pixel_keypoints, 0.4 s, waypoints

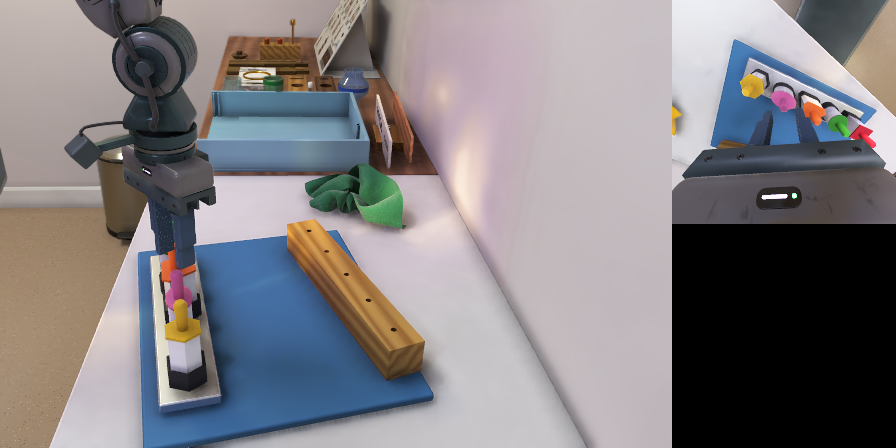R -188 30 732, -4 88 48, -72 -36 60, 32. Base. Camera 552, 3 -88 -48

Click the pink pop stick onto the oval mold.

R278311460323497431264438495 B500500500
